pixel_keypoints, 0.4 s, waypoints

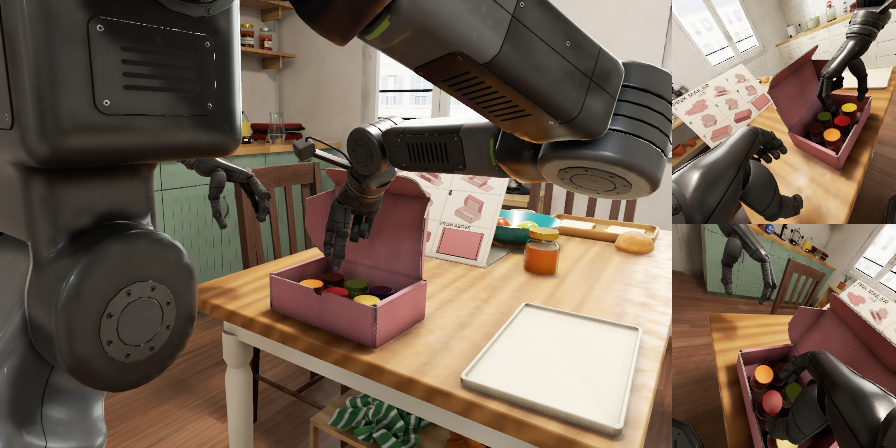R -3 53 804, -20 96 20, -9 -23 97, 55, tips 15 12 124, 23 82 126, 6 82 125, -10 41 66, -21 39 59. L -179 -10 931, 20 98 2, -93 19 -32, 60, tips 15 -9 124, 21 -85 125, 4 -85 125, -12 -85 122, -28 -87 109. Base. Camera 353, 1 -97 -22

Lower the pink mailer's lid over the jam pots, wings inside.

R628459373575565375573543387i500500500m500500500r500500500l499500499 L424410588415486531454479532t500500500i500500500m500500500r500500500l500500500 B500500500
